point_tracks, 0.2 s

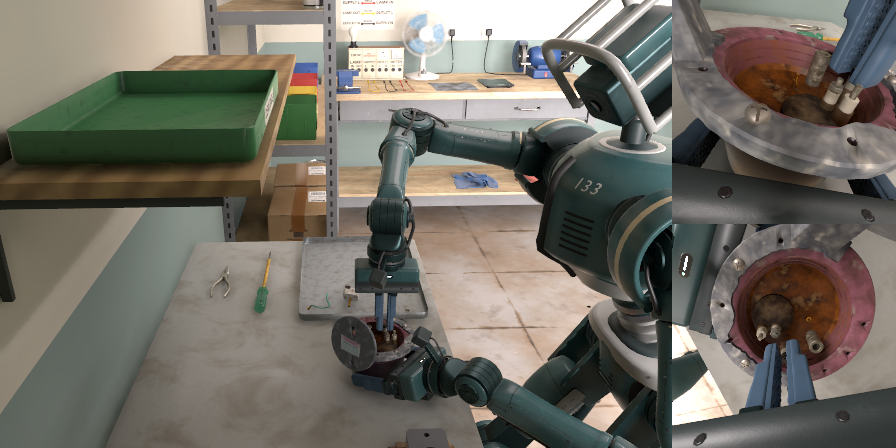R 89 180 1115, 0 92 39, -100 0 2, 7. L 75 258 1118, -73 3 68, 64 -33 70, 99. Base. Camera 703, -1 -92 -39
0: (385.7, 262.3, 1.068)
1: (391.3, 321.4, 1.114)
2: (376.3, 321.3, 1.115)
10: (431.0, 373.2, 1.037)
11: (394.4, 348.8, 1.160)
12: (356.2, 380.5, 1.077)
base: (0.000, 0.000, 0.000)

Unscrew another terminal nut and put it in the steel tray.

0: (385.6, 260.5, 1.067)
1: (389.1, 319.6, 1.114)
2: (377.8, 319.4, 1.114)
10: (431.3, 374.1, 1.036)
11: (393.2, 351.2, 1.156)
12: (358.1, 380.1, 1.080)
